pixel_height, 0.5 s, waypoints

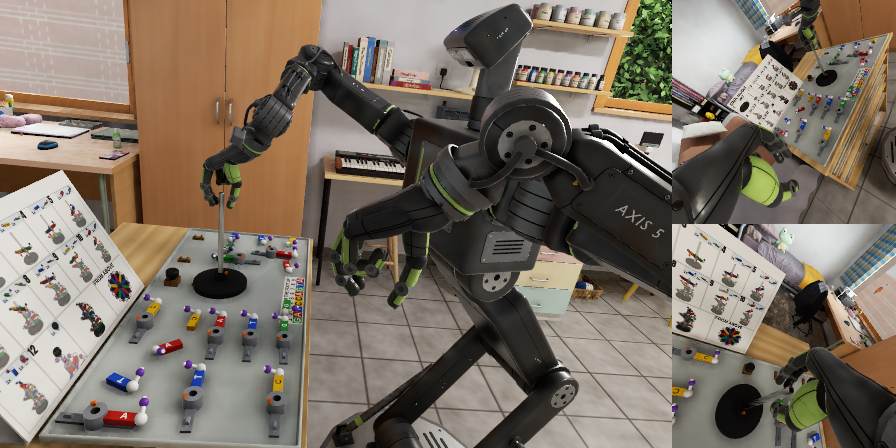R -215 325 876, 0 100 1, -95 0 31, 23, tips 15 27 124, 24 65 125, 6 66 125, -10 40 62, -21 40 57. L 72 237 411, 0 100 0, 89 1 -46, 31, tips 15 -24 125, 24 -70 126, 6 -70 125, -10 -40 66, -21 -39 59. Base. Camera 547, 4 37 93, 99 -11 0

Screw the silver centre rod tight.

R222200222499391500499t500501500i500500500m500500500r500500504l500500503 L374287310t500500500i501500500m500499500r500500500l499500499 B500500500
